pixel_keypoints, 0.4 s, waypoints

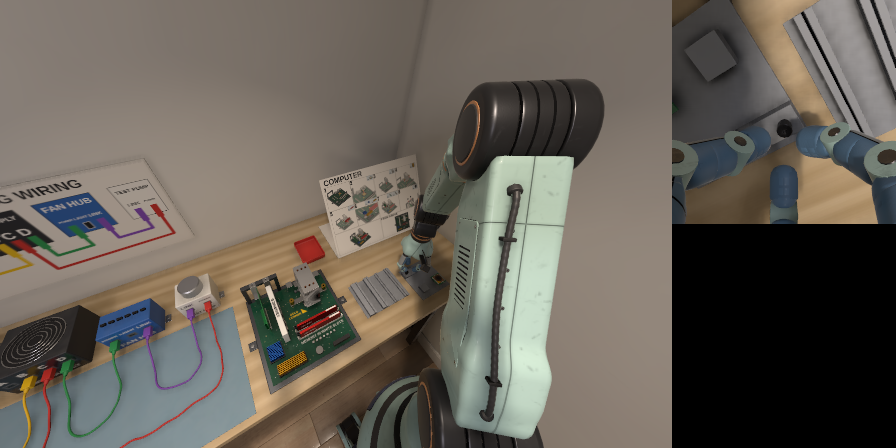R 249 143 761, 0 72 70, -85 -37 38, 19, tips 0 -18 146, 15 8 146, -15 9 147. Base. Camera 697, 0 -71 -70

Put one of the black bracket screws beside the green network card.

R577537529576574525563564529t500500500i500500500m500500500 B500500500
